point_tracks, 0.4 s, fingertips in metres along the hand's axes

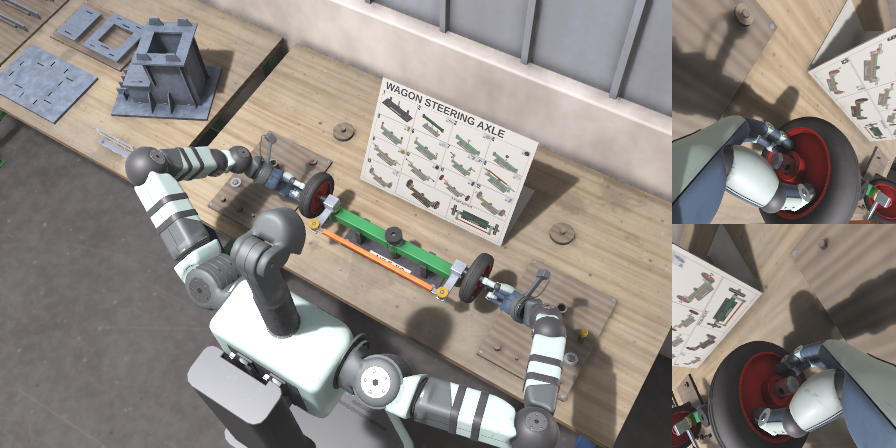R 340 130 1792, -79 -47 38, 32 22 92, 42, tips 12 12 104, 20 67 105, 5 67 105, -9 34 54. L -62 -81 1970, 85 39 -36, -29 -23 -93, 43, tips 13 -12 104, 20 -67 106, 5 -68 105, -8 -35 54. Base. Camera 1743, -11 -50 -86
0: (528.4, 306.2, 1.746)
1: (480.3, 277.3, 1.763)
2: (484.1, 281.5, 1.821)
3 thumb: (0.012, 0.012, 0.104)
4 index: (0.020, 0.067, 0.105)
5 middle: (0.005, 0.067, 0.105)
6 ring: (-0.009, 0.034, 0.054)
10: (271.9, 173.7, 2.013)
11: (306.5, 187.5, 1.941)
12: (314.4, 194.2, 1.999)
13 thumb: (0.013, -0.012, 0.104)
14 index: (0.020, -0.067, 0.106)
15 middle: (0.005, -0.068, 0.105)
16 ring: (-0.008, -0.035, 0.054)
base: (0.000, 0.000, 0.000)

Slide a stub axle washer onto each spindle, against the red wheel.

0: (532.1, 308.2, 1.742)
1: (483.9, 279.3, 1.760)
2: (487.6, 283.4, 1.818)
6 ring: (-0.009, 0.034, 0.055)
10: (268.8, 172.3, 2.017)
11: (303.3, 186.1, 1.944)
12: (311.3, 192.8, 2.002)
15 middle: (0.005, -0.067, 0.105)
16 ring: (-0.008, -0.034, 0.055)
